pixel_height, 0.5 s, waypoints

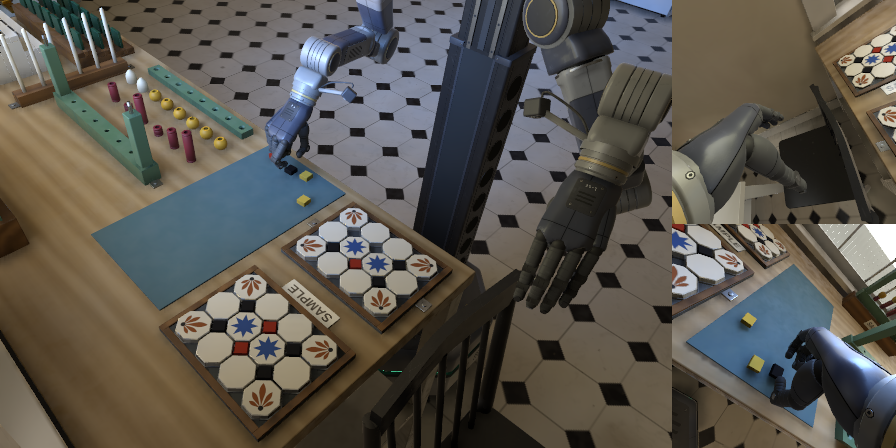R -71 713 933, 0 100 0, -63 0 -77, 19, tips 17 23 107, 17 70 108, 7 44 74, -10 40 66, -21 39 59. L 291 510 459, 0 100 0, 56 0 83, 96, tips 15 12 123, 21 -106 124, 4 -106 125, -13 -107 122, -28 -104 102. Base. Camera 741, 3 69 72, 100 -4 0

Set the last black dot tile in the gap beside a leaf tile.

R290170004500498501501t501500500i500500500m500500500r500500500l500500499 L539266231 B500500500
